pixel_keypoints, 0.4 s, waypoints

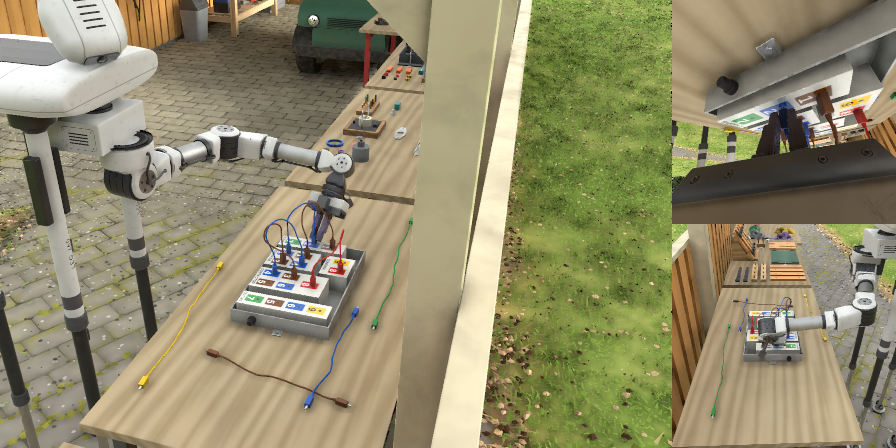R -57 35 1893, -35 93 -12, 86 26 -44, 12. Base. Camera 1026, 2 -88 -48

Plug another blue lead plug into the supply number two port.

R494466502477522502483524505 B500500500
